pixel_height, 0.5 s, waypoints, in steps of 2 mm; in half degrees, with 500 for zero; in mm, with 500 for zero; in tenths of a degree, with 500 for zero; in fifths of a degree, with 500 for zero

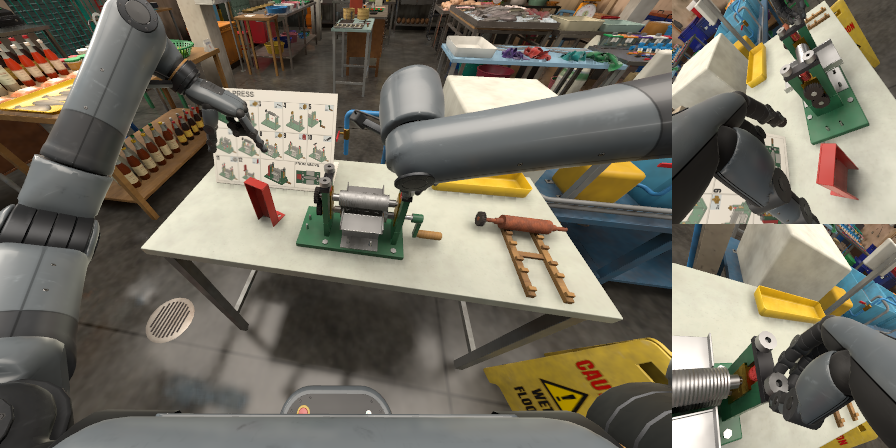R 159 306 366, 0 100 0, 75 0 66, 13, tips 15 32 123, 25 66 125, 6 57 122, -14 43 57. L -228 273 482, 0 100 -1, -99 0 -12, 71, tips 17 13 122, 29 -105 124, 6 -44 75, -13 -40 67. Base. Head 0 49. Camera 1312, 0 75 66, 100 0 0

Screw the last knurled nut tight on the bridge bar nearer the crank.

R409188503500501500518t501490500i501508500m500513501r500499505 L238145519500500500499t500500500i500500501m500501500r500500500 B500500500
